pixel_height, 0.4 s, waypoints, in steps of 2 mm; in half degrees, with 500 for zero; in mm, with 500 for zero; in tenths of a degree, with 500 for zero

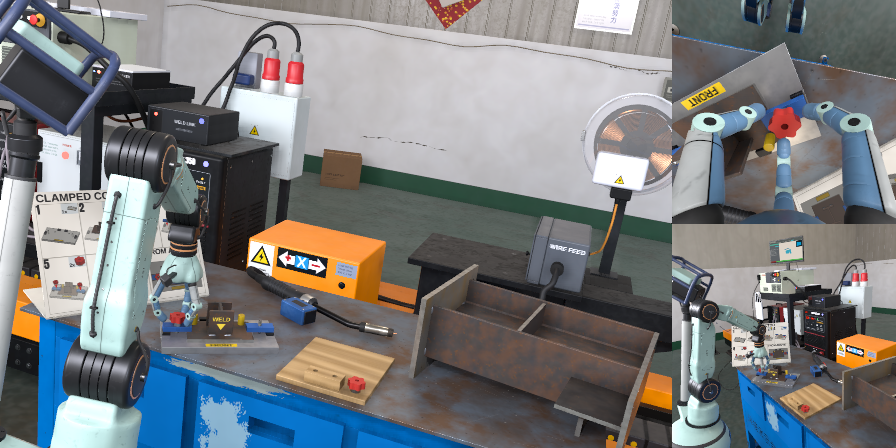R -277 665 1502, 0 100 0, -76 0 64, 50, tips 0 -33 146, 28 16 146, -29 16 147. Base. Camera 1624, 3 26 96, 99 -13 0

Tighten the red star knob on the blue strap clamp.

R177314479500393500501t500500500i500500500m500501500 B500500500
